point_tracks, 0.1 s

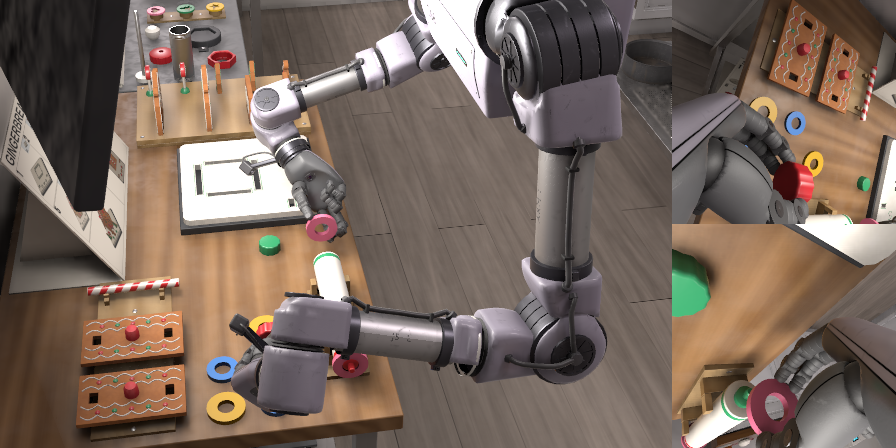R -26 0 1612, 16 60 -78, 65 53 54, 46, tips 15 16 124, 23 78 125, 5 77 125, -12 42 57, -28 40 52. L -88 155 1260, 16 -42 89, 57 -70 -43, 31, tips 15 -24 124, 23 -70 125, 5 -70 125, -12 -43 56, -28 -40 50. Base. Camera 1926, 0 -79 -61
0: (310.0, 182.7, 1.706)
1: (307.0, 212.3, 1.594)
2: (332.6, 233.0, 1.630)
3: (0.015, 0.016, 0.124)
4: (0.023, 0.078, 0.125)
5: (0.005, 0.077, 0.125)
6: (-0.012, 0.042, 0.057)
7: (-0.028, 0.040, 0.052)
10: (247.1, 392.0, 1.153)
11: (278.9, 327.0, 1.249)
12: (258.4, 351.7, 1.271)
13: (0.015, -0.024, 0.124)
14: (0.023, -0.070, 0.125)
15: (0.005, -0.070, 0.125)
16: (-0.012, -0.043, 0.056)
17: (-0.028, -0.040, 0.050)
base: (0.000, 0.000, 0.000)

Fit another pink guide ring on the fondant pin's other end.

0: (310.9, 193.5, 1.704)
1: (310.0, 226.6, 1.597)
2: (331.5, 241.2, 1.623)
3: (0.016, 0.024, 0.123)
4: (0.023, 0.074, 0.125)
5: (0.005, 0.075, 0.125)
7: (-0.027, 0.040, 0.052)
10: (247.0, 392.3, 1.152)
11: (275.7, 331.1, 1.252)
12: (261.4, 348.3, 1.267)
13: (0.017, -0.037, 0.121)
14: (0.022, -0.063, 0.124)
15: (0.005, -0.064, 0.123)
17: (-0.027, -0.040, 0.051)
